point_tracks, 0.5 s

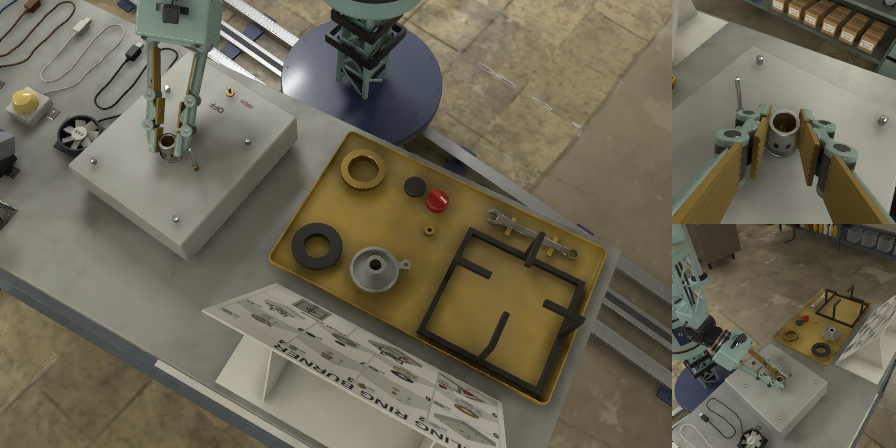R -285 -143 1094, -15 96 22, -98 -17 6, 30. Camera 1833, 2 -43 -90
0: (174.5, 67.2, 1.067)
1: (182.0, 141.2, 1.092)
2: (153.6, 136.6, 1.095)

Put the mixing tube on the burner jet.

0: (174.6, 67.6, 1.068)
1: (186.5, 142.3, 1.093)
2: (149.4, 136.2, 1.096)
